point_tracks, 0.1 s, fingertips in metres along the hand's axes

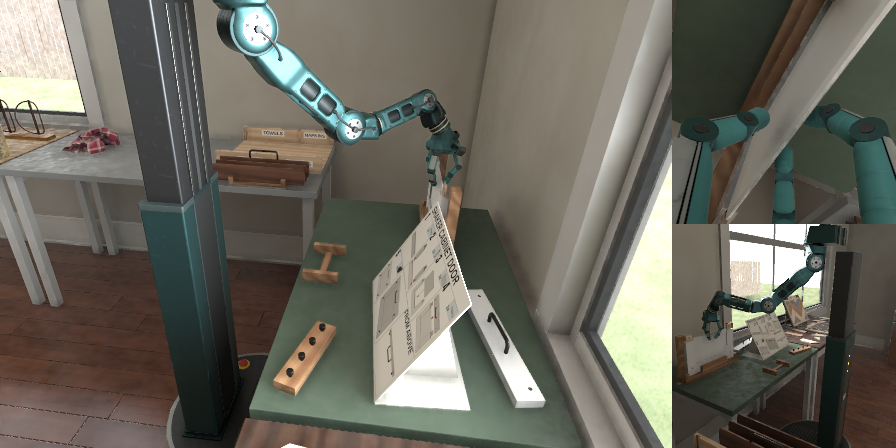R 318 -141 1352, 0 87 50, -99 -7 12, 36, tips 0 -24 153, 23 13 153, -24 14 152. Base. Camera 712, 2 -88 -47
0: (442.0, 140.2, 1.292)
1: (446.6, 178.0, 1.348)
2: (428.3, 177.0, 1.355)
3 thumb: (0.000, -0.024, 0.153)
4 index: (0.023, 0.013, 0.153)
5 middle: (-0.024, 0.014, 0.152)
base: (0.000, 0.000, 0.000)

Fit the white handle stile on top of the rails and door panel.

0: (442.2, 139.4, 1.291)
1: (447.1, 177.2, 1.347)
2: (428.1, 176.2, 1.354)
3 thumb: (0.000, -0.027, 0.153)
4 index: (0.025, 0.014, 0.153)
5 middle: (-0.025, 0.015, 0.153)
